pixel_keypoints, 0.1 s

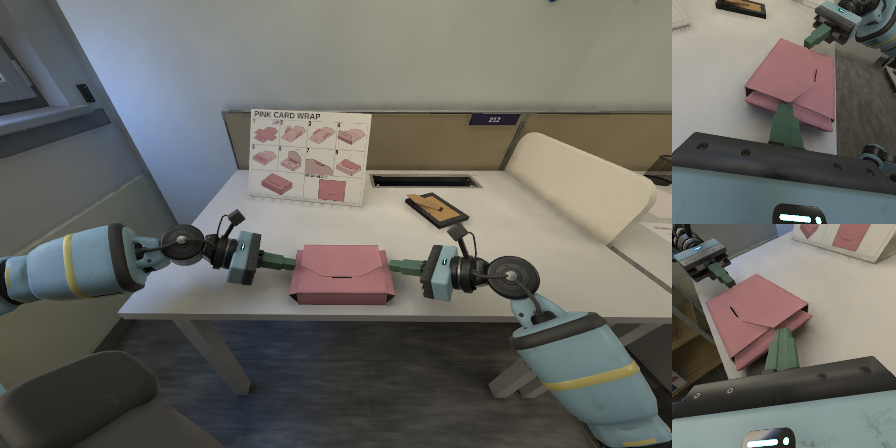R 135 95 509, -78 1 62, 52 -53 67, 0. L -106 92 513, 90 24 37, 17 60 -78, 0. Base. Camera 1180, 0 -79 -61

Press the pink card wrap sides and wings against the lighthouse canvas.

R610570502551565501554556501 L403544500458565495458552505 B500500500
